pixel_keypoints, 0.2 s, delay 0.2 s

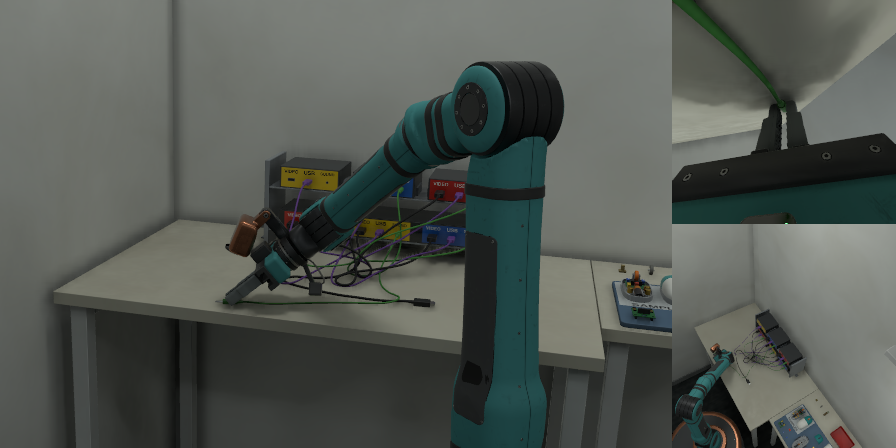R -192 136 1640, -79 61 11, 6 25 -97, 8. Camera 565, 4 -97 -25

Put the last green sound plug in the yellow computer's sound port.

R452487487404539498402543503
